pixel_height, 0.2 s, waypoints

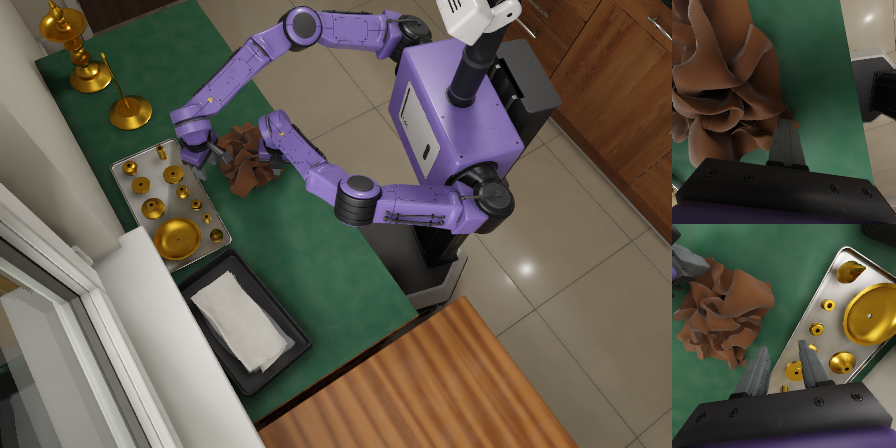R -261 1217 696, 0 100 0, -38 0 -92, 41. L -82 1322 758, -2 100 0, 100 2 -1, 0. Base. Camera 1335, 6 91 41, 100 -7 0

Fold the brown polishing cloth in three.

R204167117500500500500 L276169011500500500500 B500500500
